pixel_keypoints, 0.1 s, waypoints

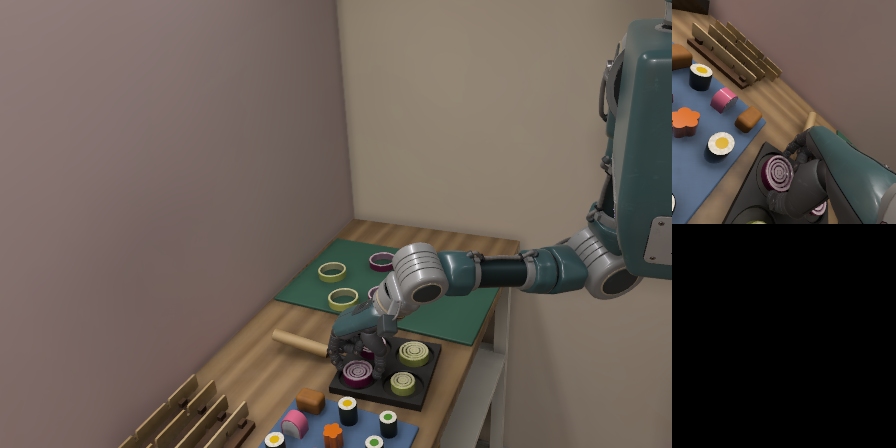R 37 242 945, 8 89 45, -92 -11 38, 32, tips 14 14 124, 15 79 125, 7 43 73, -10 41 65, -22 39 59. Base. Camera 660, -9 -90 -43

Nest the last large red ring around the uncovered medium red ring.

R516625500537718499505708501t500496500i500501500m500500500r500499499l500500500 B500499500
